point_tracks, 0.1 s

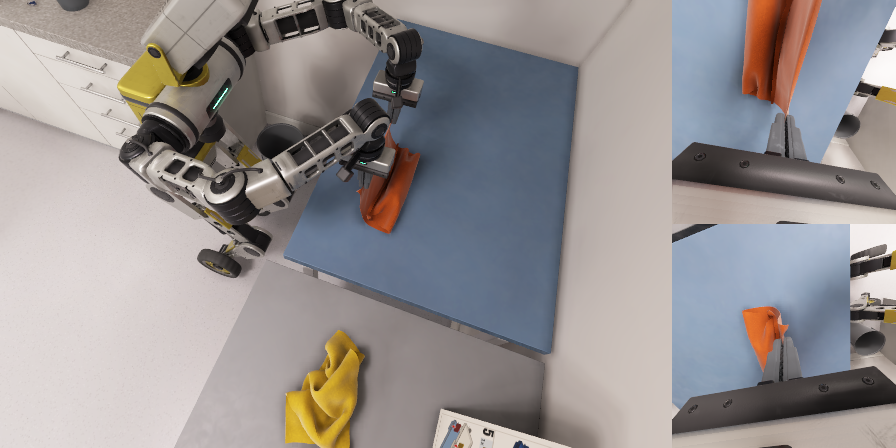R 69 -100 850, 3 45 89, -93 -32 19, 2. L 151 -282 945, 3 46 89, -93 -32 19, 2. Base. Camera 1719, 3 -44 -90
0: (366.2, 149.1, 0.743)
1: (368.1, 182.6, 0.848)
2: (359.4, 179.9, 0.852)
10: (397.8, 79.9, 0.838)
11: (388.0, 115.8, 0.947)
12: (395.9, 117.9, 0.943)
base: (0.000, 0.000, 0.000)

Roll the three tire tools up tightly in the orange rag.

0: (384.2, 154.1, 0.735)
1: (386.0, 188.0, 0.838)
2: (377.9, 185.8, 0.843)
10: (413.2, 82.9, 0.830)
11: (404.6, 119.5, 0.938)
12: (412.0, 121.2, 0.933)
